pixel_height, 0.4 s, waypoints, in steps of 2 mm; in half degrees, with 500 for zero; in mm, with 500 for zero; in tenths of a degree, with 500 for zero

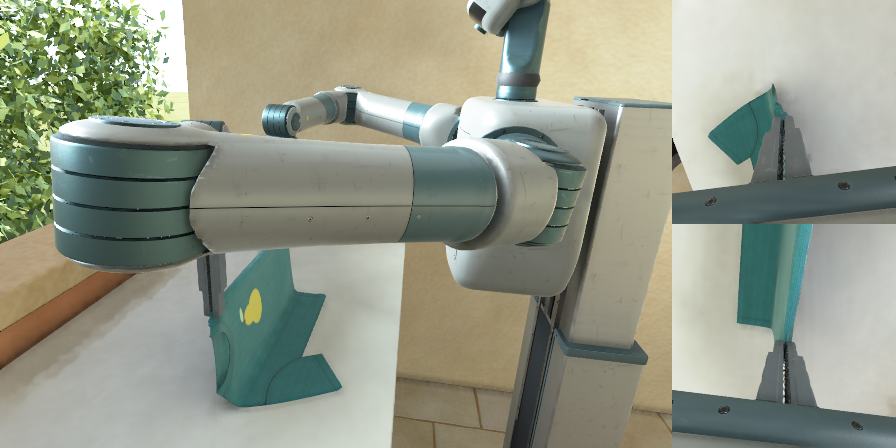R -117 365 1031, 1 100 -1, -99 1 17, 3. L -183 364 648, 1 100 0, -99 1 17, 4. Base. Camera 1339, 1 32 95, 100 -3 0

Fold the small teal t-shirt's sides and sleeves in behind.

R273232482501500500501 L202311482499500495501 B500500500
